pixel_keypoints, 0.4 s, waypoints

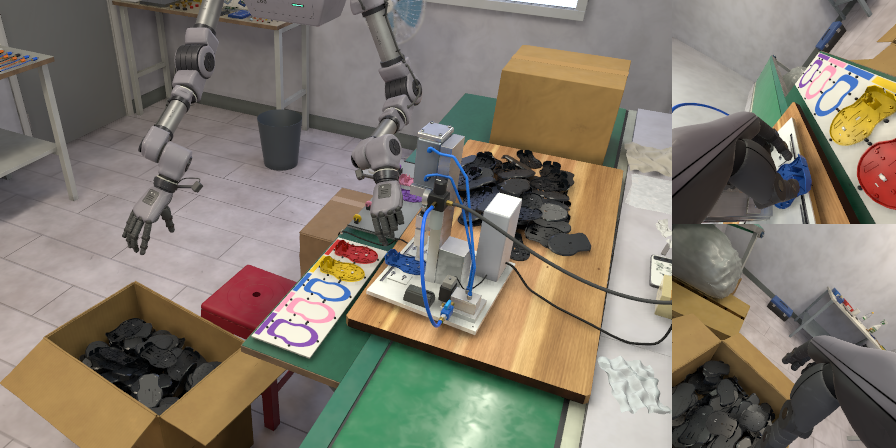R -482 40 1626, -11 81 57, -52 45 -73, 96, tips 15 -12 123, 26 105 124, 5 106 125, -16 106 122, -40 102 103. L 135 33 1542, 29 89 35, 31 -43 85, 14, tips 15 -26 124, 22 -66 126, 5 -44 74, -11 -40 66, -27 -38 59. Base. Camera 963, 2 -84 -53

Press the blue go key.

R318465500 L538453500551512499549519503t500500500i499500500m500500500r500500500l499500500 B500500500
